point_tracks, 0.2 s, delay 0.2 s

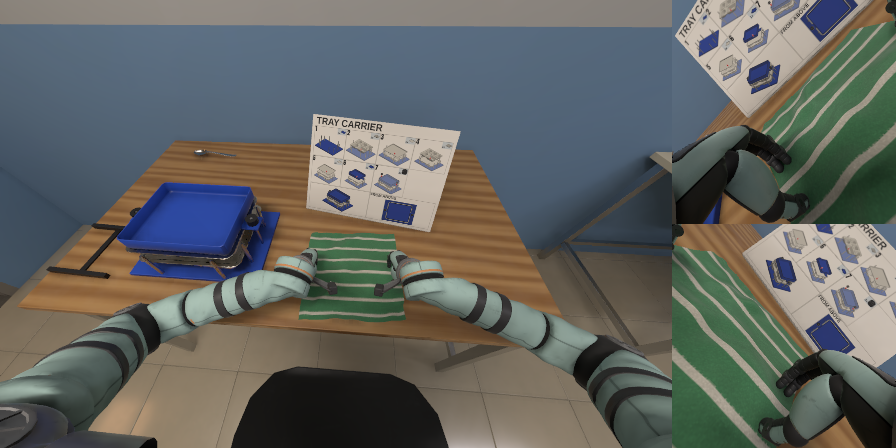R 156 136 621, 1 60 80, 3 -80 60, 36, tips 12 15 104, 18 64 105, 3 64 105. L -65 131 627, 1 60 80, -4 80 -60, 36, tips 12 -15 104, 18 -64 105, 3 -64 105. Base. Head 4 44. Camera 583, -1 -63 -78
0: (401.1, 250.3, 0.525)
1: (392.7, 281.6, 0.604)
2: (390.2, 262.9, 0.638)
3: (0.012, 0.015, 0.104)
4: (0.018, 0.064, 0.105)
5: (0.003, 0.064, 0.105)
10: (306.7, 247.9, 0.532)
11: (310.6, 279.4, 0.611)
12: (312.6, 260.9, 0.644)
13: (0.012, -0.015, 0.104)
14: (0.018, -0.064, 0.105)
15: (0.003, -0.064, 0.105)
base: (0.000, 0.000, 0.000)
head: (0.071, 0.769)

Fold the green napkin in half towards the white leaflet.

0: (400.7, 251.3, 0.530)
1: (392.1, 279.9, 0.614)
2: (390.3, 265.7, 0.639)
3: (0.013, 0.021, 0.104)
4: (0.018, 0.055, 0.105)
5: (0.003, 0.054, 0.106)
10: (307.0, 248.6, 0.535)
11: (311.1, 276.1, 0.621)
12: (312.3, 264.7, 0.642)
13: (0.013, -0.020, 0.104)
14: (0.018, -0.057, 0.105)
15: (0.003, -0.057, 0.105)
head: (0.068, 0.769)
